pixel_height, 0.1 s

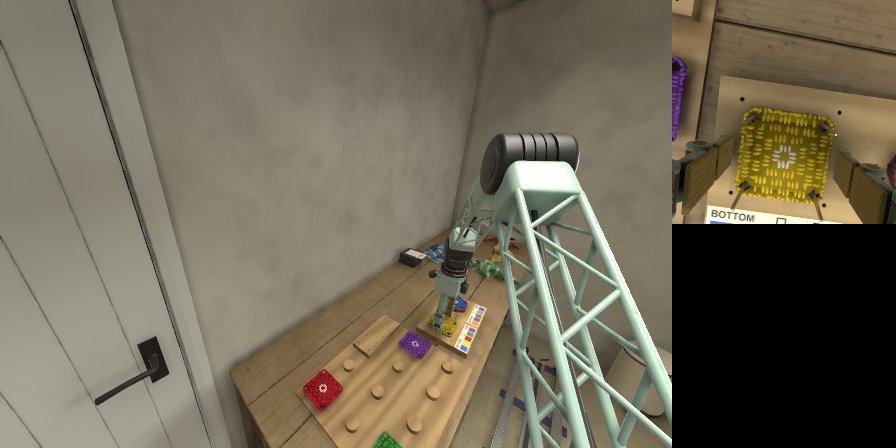R 461 719 765, 0 100 0, 68 0 73, 112. Base. Camera 775, 0 34 94, 100 0 0

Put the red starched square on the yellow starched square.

R443313088 B500500500
